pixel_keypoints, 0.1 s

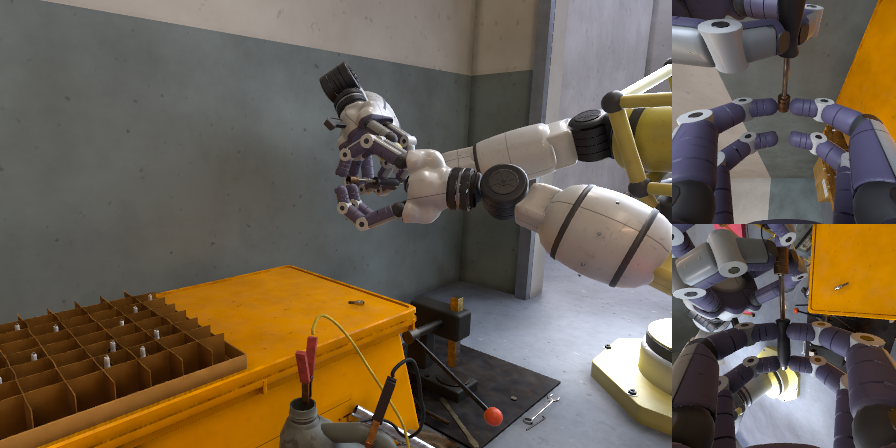R 129 -90 1112, 35 84 -40, -52 53 66, 8, tips 30 -17 208, 29 16 209, -29 18 209, -29 -18 209. L 11 -94 1017, -90 -11 42, -5 99 15, 16, tips 30 19 211, 29 -22 210, -29 -22 210, -29 21 210. Camera 675, 1 -98 -18

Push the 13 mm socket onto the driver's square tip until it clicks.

R534383500555438502551445498t500522485i500466476m500465476r500536475 L558439503505443502506423503t500499500i500502501m500504500r500495500
